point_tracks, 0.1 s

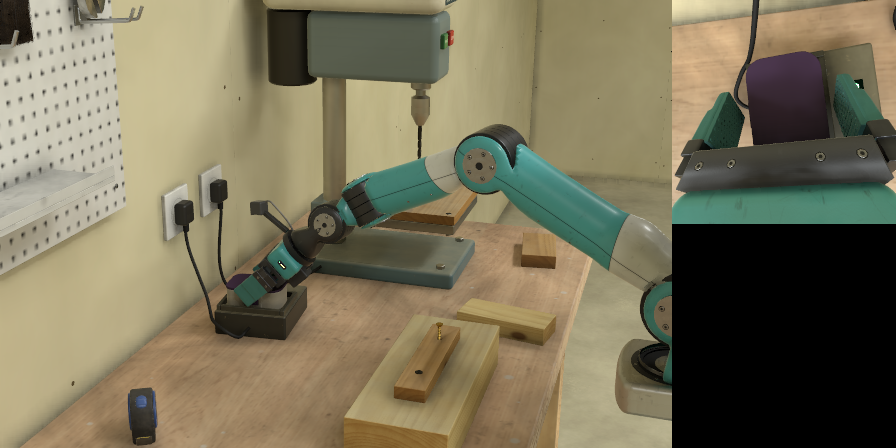R -142 105 1745, -72 58 38, 23 -31 92, 94. Camera 741, 0 -95 -32
0: (302.6, 243.4, 1.700)
1: (244.1, 294.3, 1.693)
2: (264.1, 271.0, 1.798)

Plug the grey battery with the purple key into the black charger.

0: (303.7, 240.4, 1.698)
1: (245.1, 291.3, 1.690)
2: (265.0, 268.1, 1.795)
